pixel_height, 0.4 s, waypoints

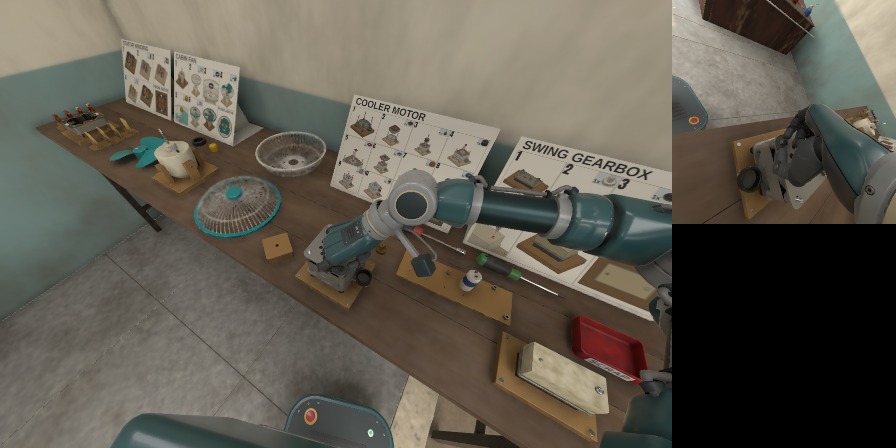R 13 440 250, -3 99 12, -98 0 -22, 7, tips 17 31 107, 18 63 108, 7 44 74, -10 40 66, -21 39 60. Base. Camera 557, 0 76 65, 100 0 0

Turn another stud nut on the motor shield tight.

R341268116503394487500t500500500i500500500m500500500r500500499l500500500 B500500500
